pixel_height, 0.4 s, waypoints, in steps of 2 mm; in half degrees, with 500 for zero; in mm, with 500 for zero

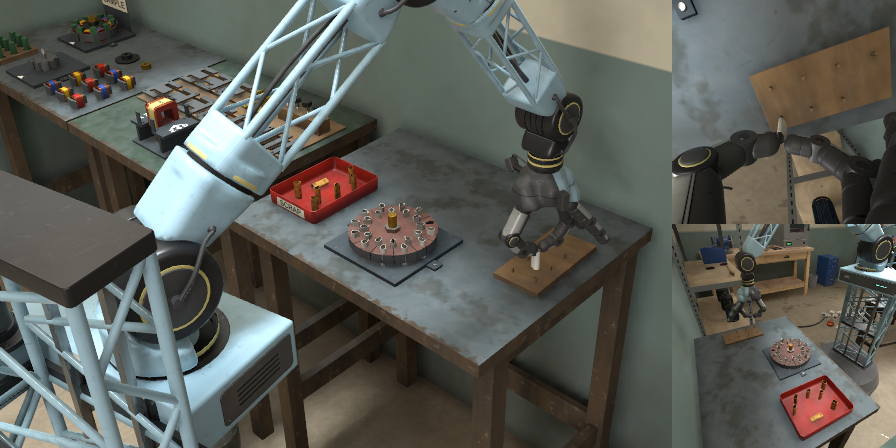R 308 911 1279, 0 100 0, 92 0 39, 4, tips 0 -17 158, 30 115 165, 0 10 160, -30 117 163. Camera 1814, -4 54 84, 100 7 0

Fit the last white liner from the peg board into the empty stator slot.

R502223464494462495496t500508496i500491506m500488493r500491507
